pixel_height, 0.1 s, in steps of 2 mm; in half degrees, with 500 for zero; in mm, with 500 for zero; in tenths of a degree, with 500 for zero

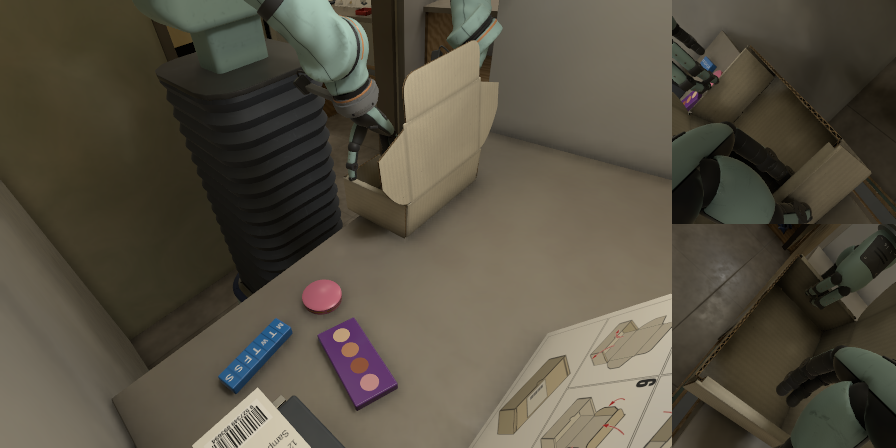R 12 343 540, -21 94 -26, 80 32 50, 51, tips 13 7 105, 17 71 105, 4 71 105. L 156 394 688, 9 99 11, 68 -14 72, 6, tips 13 -27 104, 17 -45 105, 4 -46 105. Base. Camera 1286, -8 63 77, 99 12 0

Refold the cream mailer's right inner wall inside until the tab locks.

R356178470488495511499t500500500i500500500 L438145446500500500494t501490497i500506498m500503499 B500500500
